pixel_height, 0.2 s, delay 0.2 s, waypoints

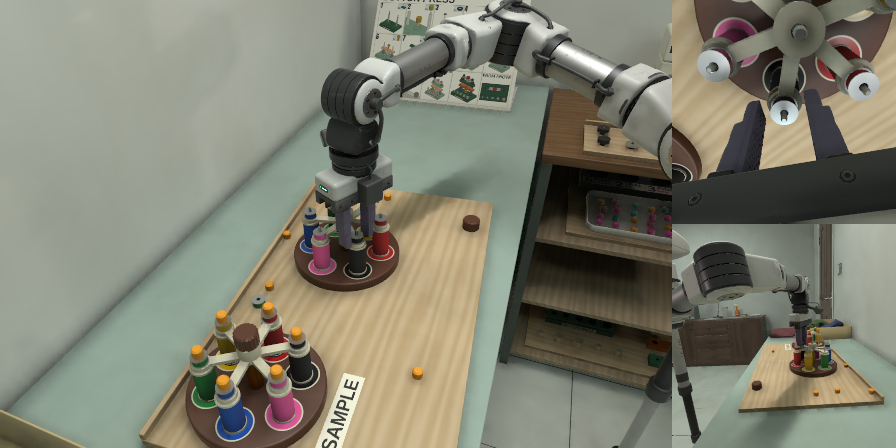R 8 474 634, 0 100 0, 78 0 63, 34. Base. Camera 576, -3 58 81, 100 5 0

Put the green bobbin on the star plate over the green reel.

R348217131500499500503 B500500500
